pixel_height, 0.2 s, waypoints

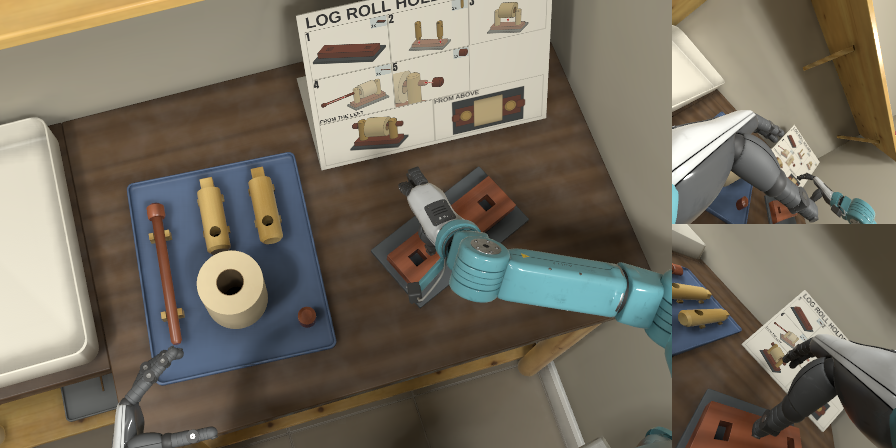R 133 1214 451, -4 97 23, -35 -23 91, 92, tips 15 -7 124, 21 100 126, 4 101 125. L -186 1092 162, 86 -17 48, 47 -9 -88, 96, tips 15 12 123, 21 -106 124, 4 -106 125. Base. Camera 1370, 0 94 34, 100 0 0

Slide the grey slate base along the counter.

R422229120499486478499t500500500i500500500m500500500
